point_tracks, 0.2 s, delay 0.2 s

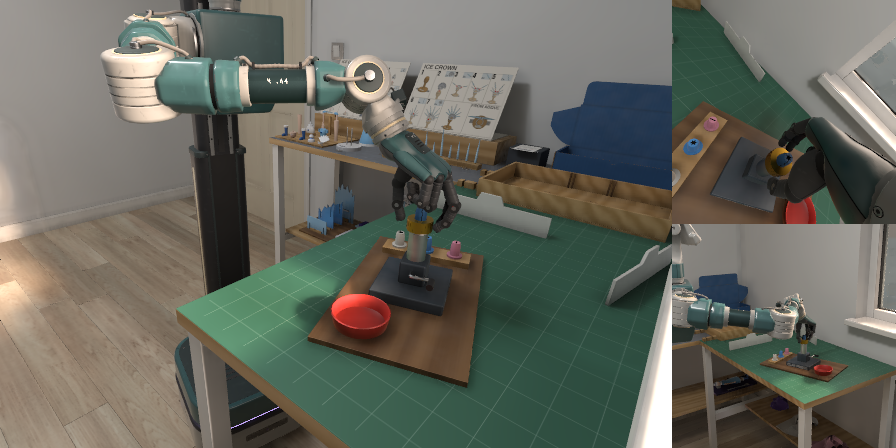R 135 -11 650, -3 92 40, 87 22 -43, 49, tips 15 15 124, 24 78 125, 6 79 126, -10 41 62, -21 39 57. Camera 1179, 4 -92 -39
0: (428.1, 142.0, 0.602)
1: (398.9, 211.9, 0.665)
2: (440.1, 220.9, 0.635)
3: (0.015, 0.015, 0.124)
4: (0.024, 0.078, 0.125)
5: (0.006, 0.079, 0.126)
6: (-0.010, 0.041, 0.062)
7: (-0.021, 0.039, 0.057)

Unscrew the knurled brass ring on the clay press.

0: (428.9, 142.7, 0.603)
1: (411.3, 208.9, 0.682)
2: (429.6, 225.4, 0.621)
3: (0.015, 0.014, 0.124)
6: (-0.010, 0.041, 0.065)
7: (-0.021, 0.039, 0.059)
